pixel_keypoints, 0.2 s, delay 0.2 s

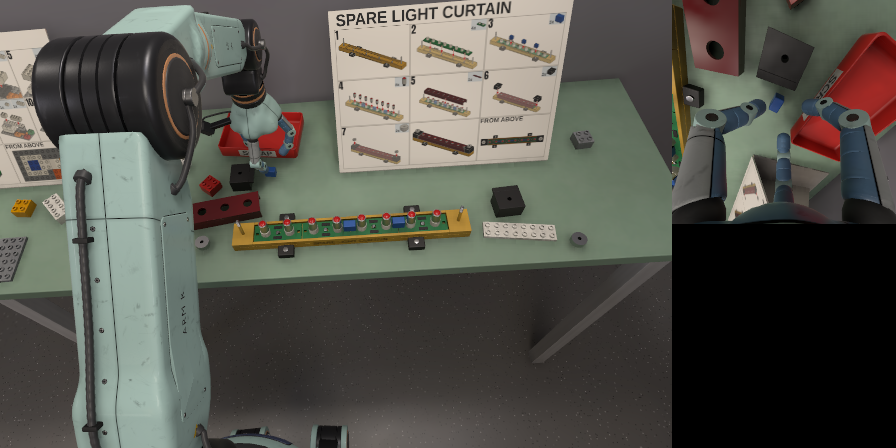R -138 -139 884, 7 53 85, 13 -85 52, 48, tips 0 -32 147, 28 16 147, -28 16 147. Base. Camera 722, -7 -52 -85

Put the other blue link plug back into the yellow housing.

R418330500428414502434379498t500500500i494497502m506497502 B500500500
